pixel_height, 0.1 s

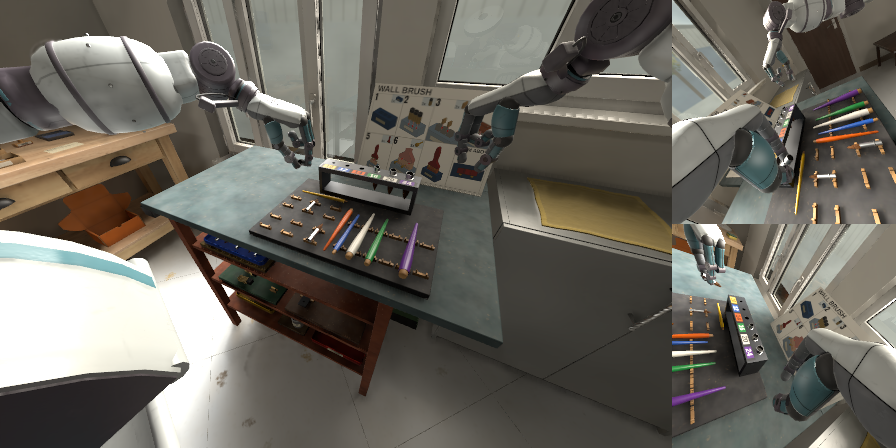R 295 203 461, -1 100 0, -34 0 94, 13, tips 22 34 153, 23 81 155, 8 55 93. L -86 245 549, 26 97 3, -97 26 -2, 1, tips 21 -41 153, 25 -70 155, 9 -55 83. Camera 389, 0 64 77, 100 0 0

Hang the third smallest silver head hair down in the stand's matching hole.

R471158186500500500499i500500500m500500500 L312150165476486497499t501495499i501504499m500500499
